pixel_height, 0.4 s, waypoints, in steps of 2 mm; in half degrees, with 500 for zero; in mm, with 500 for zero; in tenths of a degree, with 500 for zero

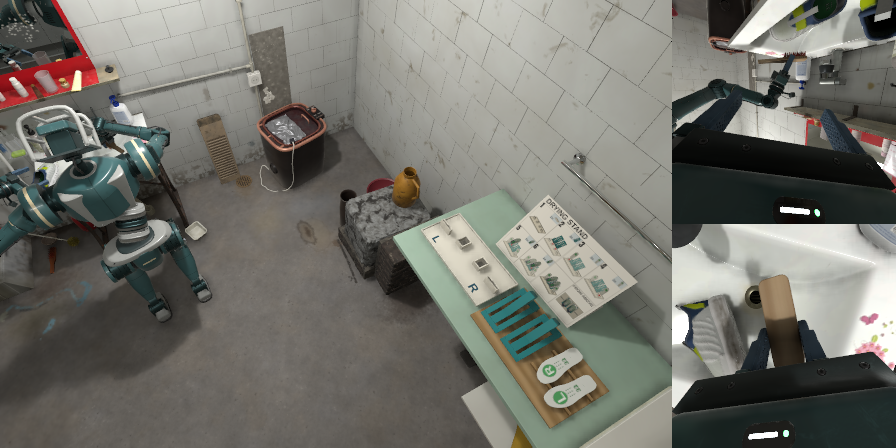R -1249 1536 1578, -31 90 31, 60 -7 80, 39. L -1398 1389 1212, 42 33 85, -85 -20 50, 110. Base. Camera 2292, 0 83 56, 100 0 0

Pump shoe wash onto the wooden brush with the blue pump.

R108142378500500500490 L035175452 B500500454
